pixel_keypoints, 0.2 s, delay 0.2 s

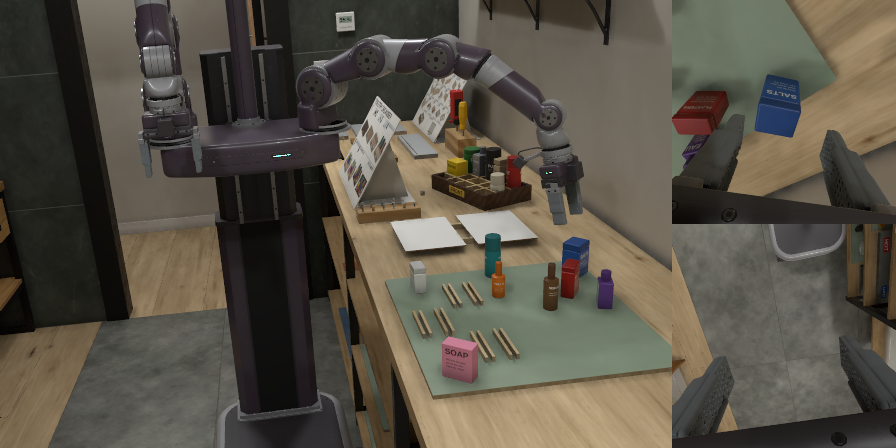R -347 -119 1532, 7 94 34, 99 -11 10, 94. L 517 -22 1594, 23 95 19, 67 -30 68, 68. Base. Camera 705, -7 -94 -34

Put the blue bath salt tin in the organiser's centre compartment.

R330333500 L723416496742486494722503495 B500500500
